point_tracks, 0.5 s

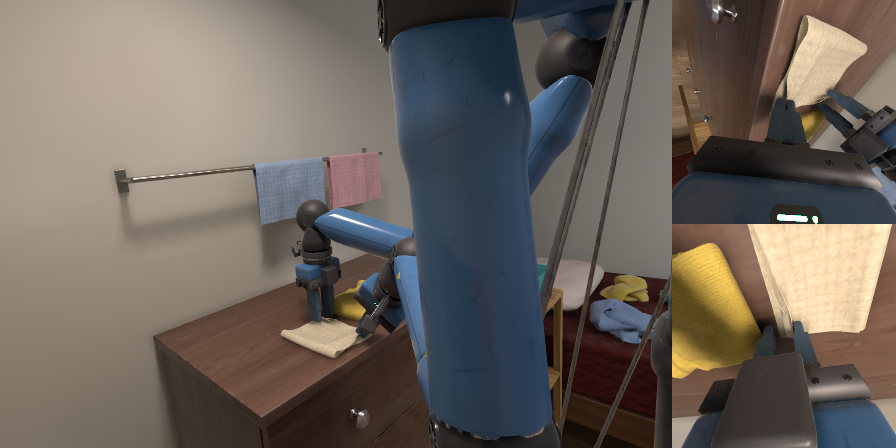R -32 202 861, 8 98 20, -70 20 -69, 28. L 58 209 756, -30 68 67, -70 -63 33, 2. Base. Camera 558, -10 -98 -18
0: (316.6, 261.3, 0.837)
1: (328.6, 307.9, 0.877)
2: (313.3, 315.4, 0.844)
10: (387.7, 294.1, 0.676)
11: (360.2, 323.5, 0.760)
12: (368.1, 331.4, 0.753)
base: (0.000, 0.000, 0.000)

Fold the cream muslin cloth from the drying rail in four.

0: (318.3, 255.9, 0.840)
1: (330.2, 302.5, 0.880)
2: (315.0, 309.9, 0.847)
10: (387.7, 294.1, 0.676)
11: (360.5, 323.8, 0.760)
12: (367.7, 331.1, 0.753)
